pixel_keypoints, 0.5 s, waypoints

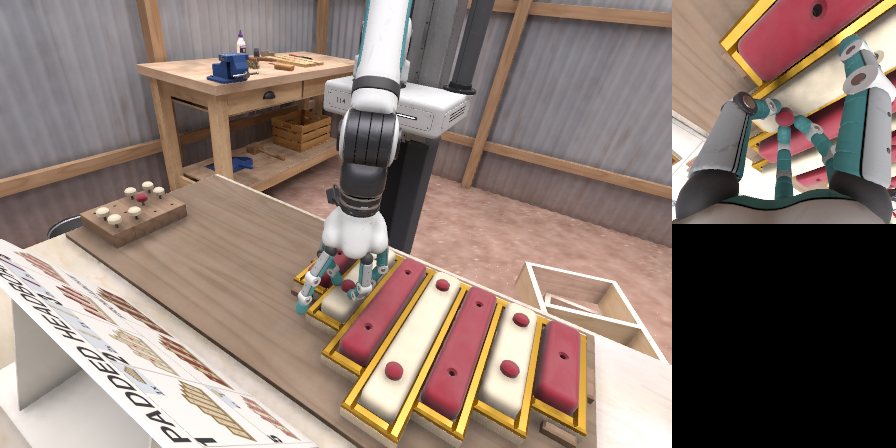R 20 101 581, -9 84 54, 84 35 -41, 24, tips 0 -19 146, 89 -29 145, 12 17 146, -12 16 146, -89 -29 145. Base. Camera 474, 9 -84 -54

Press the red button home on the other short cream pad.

R519497498499576500524595496t500497500i519494489m501501500r498502501l480493487 B500500500
